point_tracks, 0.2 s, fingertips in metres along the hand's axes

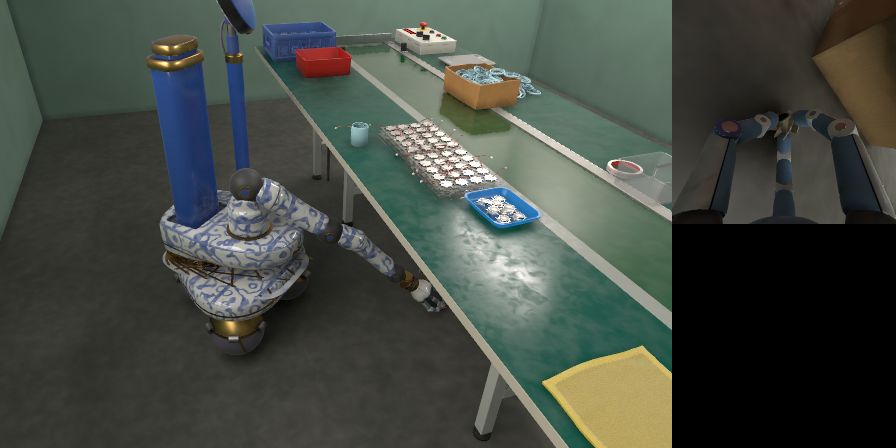R 416 316 2064, 76 51 41, 36 19 -91, 21, tips 0 -16 147, 17 10 147, -16 10 146. Camera 1415, 2 -84 -55
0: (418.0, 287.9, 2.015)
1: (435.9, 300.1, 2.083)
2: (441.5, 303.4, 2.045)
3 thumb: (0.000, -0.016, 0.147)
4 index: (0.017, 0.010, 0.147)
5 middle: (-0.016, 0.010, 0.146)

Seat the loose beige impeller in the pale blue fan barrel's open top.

0: (417.9, 287.9, 2.015)
1: (436.8, 300.6, 2.075)
2: (440.3, 302.8, 2.052)
3 thumb: (0.000, -0.011, 0.145)
4 index: (0.012, 0.007, 0.144)
5 middle: (-0.011, 0.006, 0.144)
